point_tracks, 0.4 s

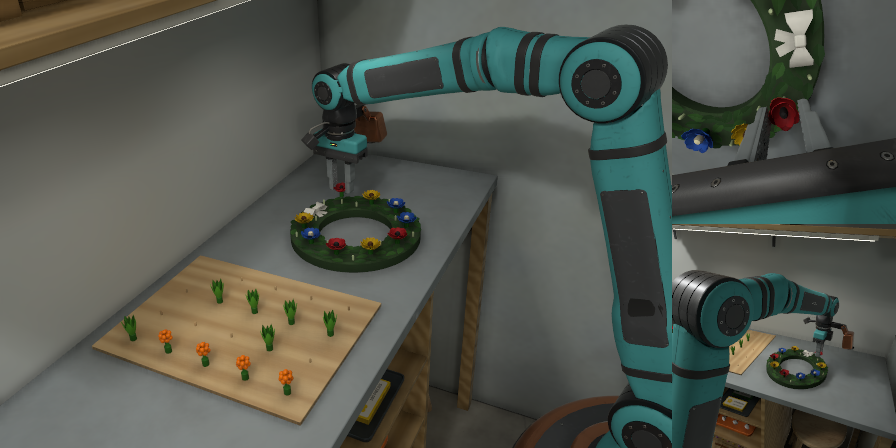R 12 -86 1380, 4 86 50, -84 -25 49, 31. Camera 692, -4 -86 -51
0: (338.5, 133.7, 1.320)
1: (350.3, 186.7, 1.368)
2: (330.9, 181.7, 1.393)

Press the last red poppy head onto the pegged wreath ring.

0: (339.2, 147.8, 1.336)
1: (348.7, 199.1, 1.386)
2: (333.7, 195.1, 1.406)
